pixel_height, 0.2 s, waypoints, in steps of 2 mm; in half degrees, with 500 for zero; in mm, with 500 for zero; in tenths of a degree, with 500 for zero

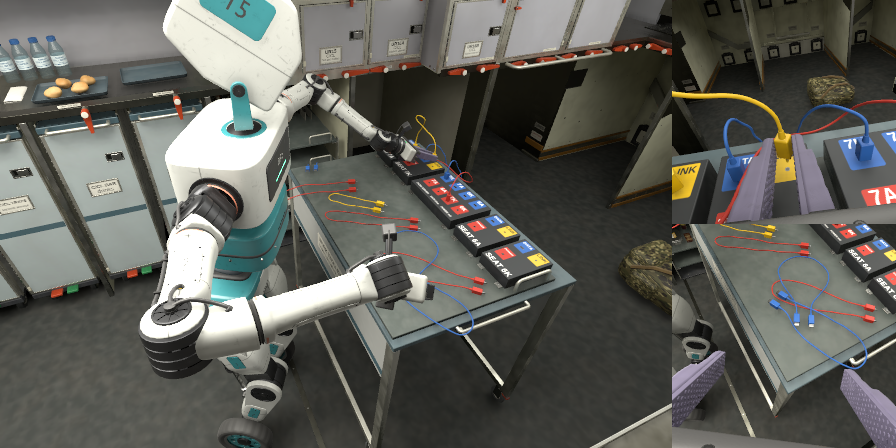R 121 660 577, 15 78 61, 97 0 -23, 128. L 385 824 1397, 84 43 32, 36 0 -93, 18. Base. Camera 1728, 1 64 77, 100 -1 0

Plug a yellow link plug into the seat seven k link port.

R389287534500500500500 L430159444500502501482 B500500500
